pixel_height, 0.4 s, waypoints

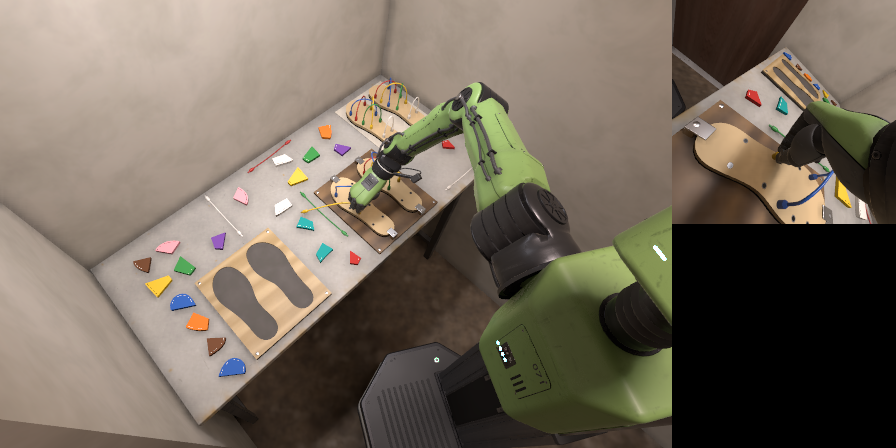R 83 1050 647, -13 99 8, -74 -5 -67, 0, tips 14 41 125, 16 55 126, 7 45 66, -10 42 59. Base. Camera 1105, 1 87 49, 100 -1 0

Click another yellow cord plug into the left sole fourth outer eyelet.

R360208053500501500501t502510497i502489496m500500500r500500500 B500500500
